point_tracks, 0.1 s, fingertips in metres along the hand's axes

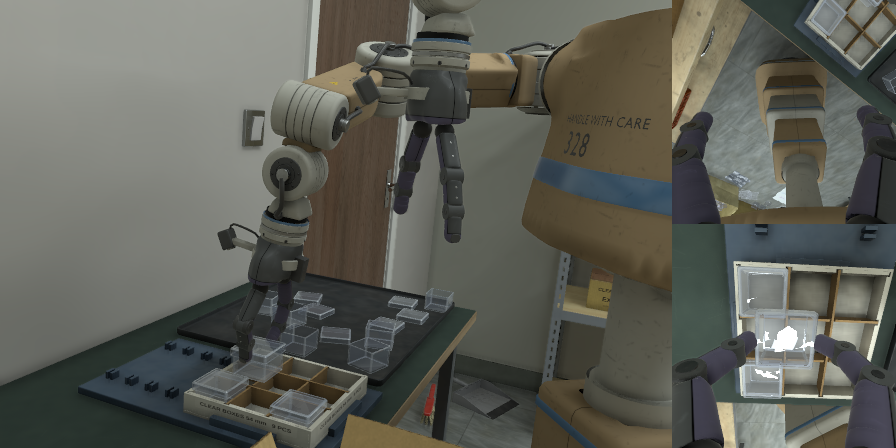R -101 157 834, -22 94 25, 40 -14 90, 48, tips 0 -32 145, 0 33 145. L 94 -11 672, -7 98 18, -24 -20 95, 126, tips 0 75 146, 0 -74 147. Base. Camera 422, 8 -98 -19
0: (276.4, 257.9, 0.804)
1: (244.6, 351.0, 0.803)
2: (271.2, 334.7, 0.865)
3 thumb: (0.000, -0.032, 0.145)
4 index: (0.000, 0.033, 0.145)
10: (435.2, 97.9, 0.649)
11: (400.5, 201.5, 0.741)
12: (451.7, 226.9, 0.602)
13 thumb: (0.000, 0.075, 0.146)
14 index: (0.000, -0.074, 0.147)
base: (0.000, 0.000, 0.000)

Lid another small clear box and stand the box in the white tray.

0: (280.7, 263.9, 0.777)
1: (250.4, 358.2, 0.782)
2: (272.0, 344.9, 0.830)
3 thumb: (0.000, -0.010, 0.139)
4 index: (0.000, 0.000, 0.135)
10: (435.7, 98.0, 0.649)
11: (400.8, 201.7, 0.740)
12: (452.2, 227.2, 0.601)
